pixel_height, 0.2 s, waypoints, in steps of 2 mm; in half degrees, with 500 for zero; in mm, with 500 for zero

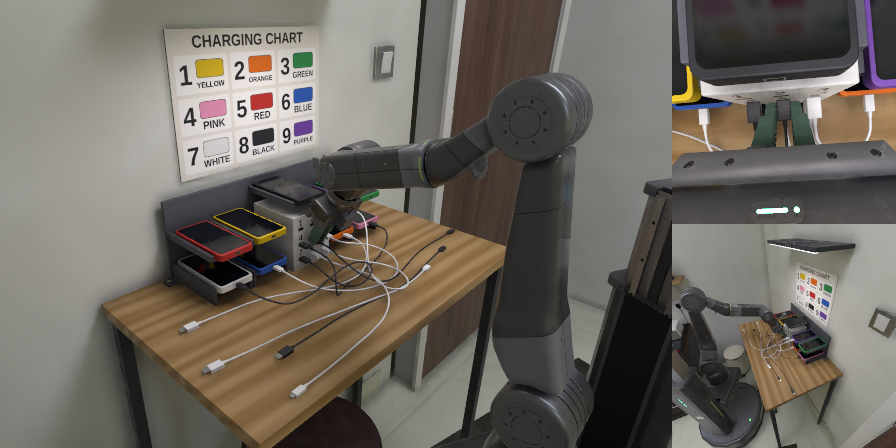R -31 461 956, -37 86 34, 67 0 74, 15. Camera 1384, 1 41 91, 100 -2 0

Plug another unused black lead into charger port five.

R317236462500500500515
